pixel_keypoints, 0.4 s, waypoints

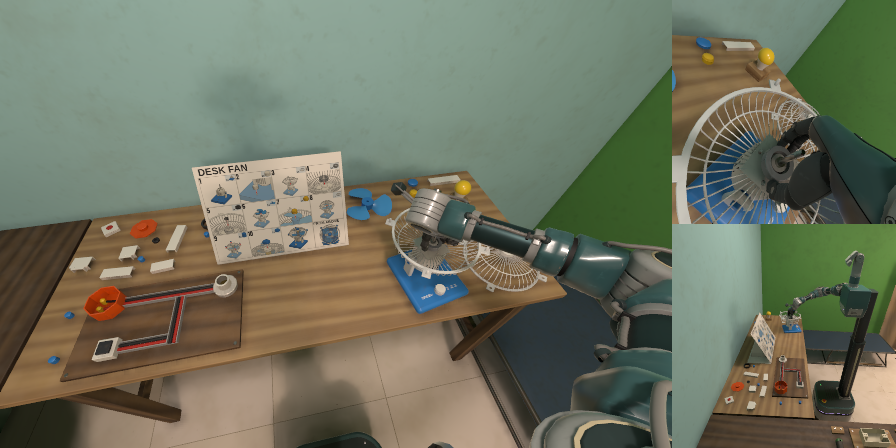R 257 49 717, 0 65 76, 84 -42 36, 42, tips 16 20 124, 24 79 126, 6 77 125, -10 43 56, -22 42 51. Base. Camera 726, 0 -66 -75

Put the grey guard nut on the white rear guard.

R610477501595540484597510515t500496500i500503500m500505500r500500500l500500500 B500500500
